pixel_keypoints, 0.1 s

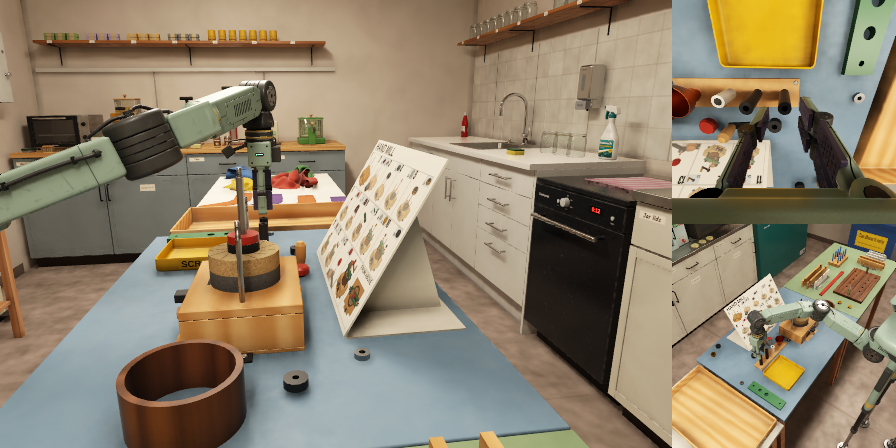R -173 -46 1080, 1 97 24, -13 -24 96, 38. Base. Camera 337, -1 -97 -25

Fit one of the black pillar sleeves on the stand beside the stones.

R424404504426484504427476504 B500500500
